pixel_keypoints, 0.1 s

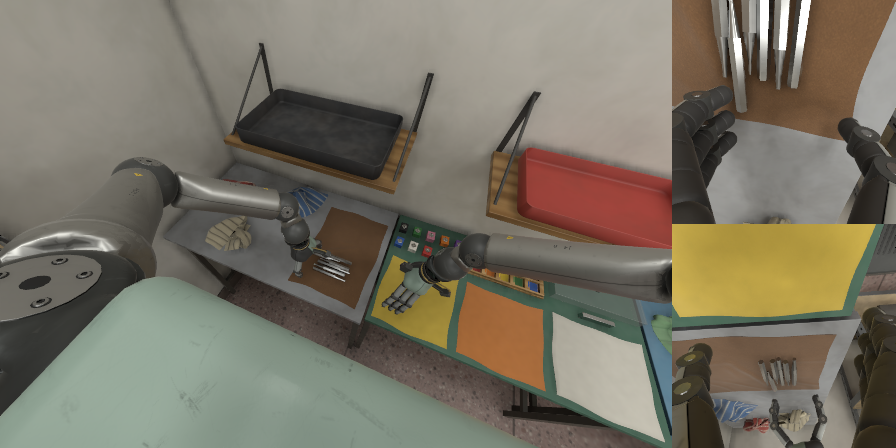R 197 194 768, -32 43 84, -39 75 -53, 126, tips 0 -75 145, 23 74 147, 0 74 147, -23 74 147. L -104 128 877, 4 48 88, -38 82 -43, 93, tips 0 59 146, 23 -52 147, 0 -52 147, -23 -51 147. Base. Head 23 54. Camera 847, 0 -58 -82

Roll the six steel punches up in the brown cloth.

R584576500 L460525518461562519472528512t500492499i500511500m500511500r500511500 B500500500 E499500
